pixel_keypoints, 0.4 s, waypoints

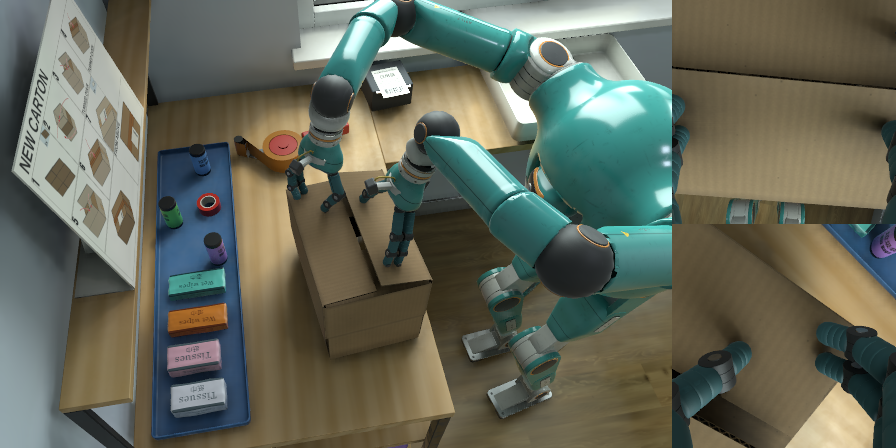R -46 -52 1138, -17 70 69, -80 -51 32, 43, tips 0 -31 145, 12 30 147, -12 29 147. L 81 6 1076, -34 64 69, -32 -77 55, 126, tips 0 77 145, 12 -74 147, -12 -75 147. Base. Camera 1144, -2 -58 -81

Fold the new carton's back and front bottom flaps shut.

R484391506490474506463449507t500498501i500500500m500502501 L566446509526467509554557509t500498501i500500500m500501499 B500500500
